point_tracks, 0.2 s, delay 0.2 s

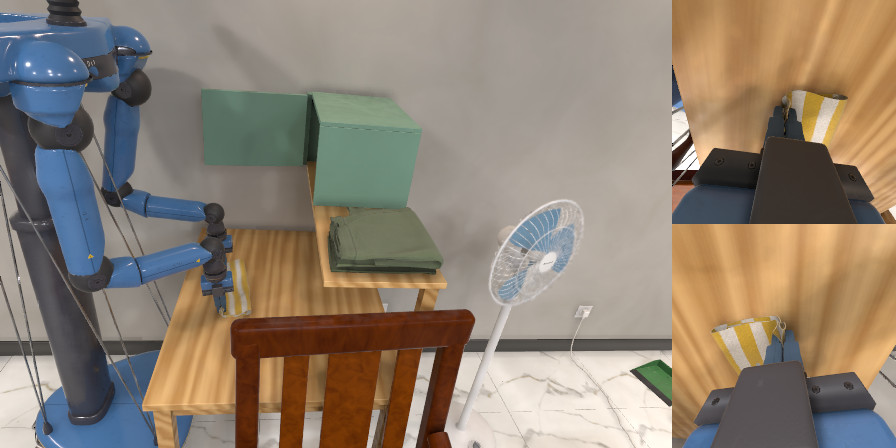R -372 270 1360, -1 87 50, -97 12 -23, 6. L -421 159 1553, 1 87 49, 99 -8 13, 7. Base. Camera 932, 10 -87 -47
0: (215.4, 276.3, 1.300)
1: (224.6, 305.4, 1.363)
2: (216.3, 306.7, 1.357)
10: (216.8, 238.2, 1.495)
11: (225.3, 265.5, 1.555)
12: (217.9, 266.2, 1.552)
base: (0.000, 0.000, 0.000)

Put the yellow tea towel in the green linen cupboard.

0: (216.1, 277.0, 1.302)
1: (225.9, 305.7, 1.365)
2: (217.3, 307.2, 1.359)
10: (217.8, 238.4, 1.497)
11: (226.3, 265.6, 1.557)
12: (218.7, 266.4, 1.553)
